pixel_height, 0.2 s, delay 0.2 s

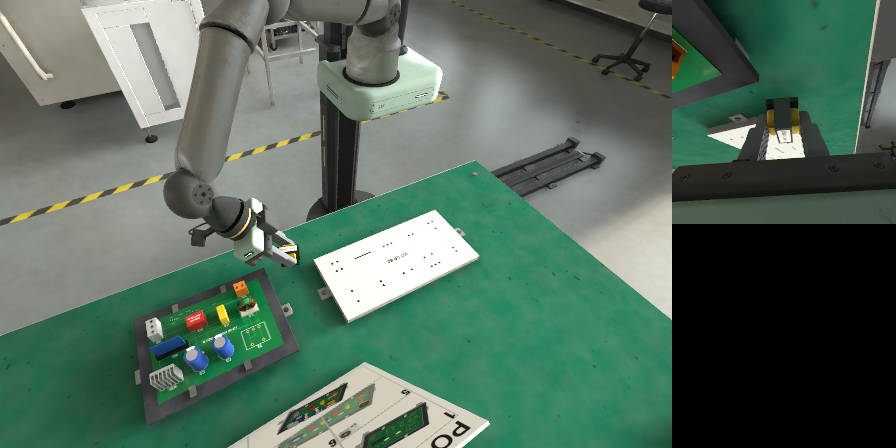R -87 532 377, 56 82 10, -17 0 98, 32. Camera 578, 1 76 65, 100 -2 0

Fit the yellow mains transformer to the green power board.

R282240094500519499468
